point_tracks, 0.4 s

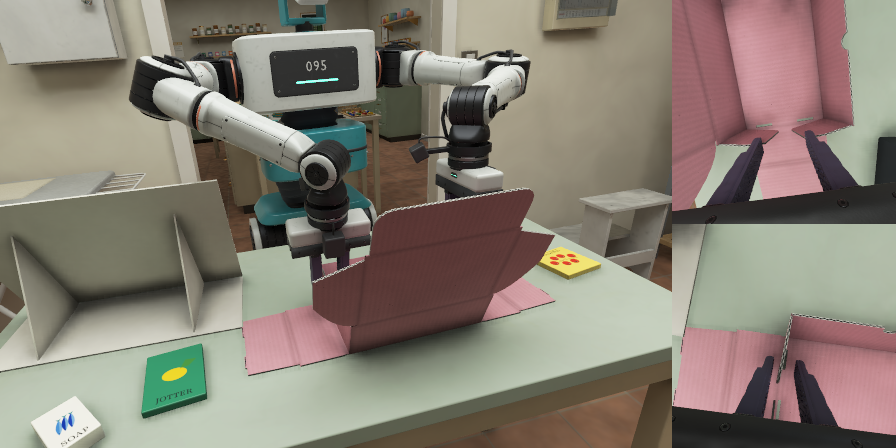R -9 134 715, 2 85 53, 96 -16 21, 30. L 227 56 715, 7 93 37, -26 -34 90, 61. Base. Camera 1230, -7 -92 -38
0: (327.7, 242.4, 0.651)
1: (316.3, 300.1, 0.709)
2: (343.4, 294.5, 0.720)
10: (465.1, 190.4, 0.671)
11: (449.8, 245.4, 0.752)
12: (474.4, 264.0, 0.679)
base: (0.000, 0.000, 0.000)

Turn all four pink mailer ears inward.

0: (328.0, 245.1, 0.654)
1: (319.3, 309.4, 0.695)
2: (346.9, 303.6, 0.706)
10: (465.1, 199.8, 0.678)
11: (454.0, 256.2, 0.747)
12: (469.8, 268.9, 0.699)
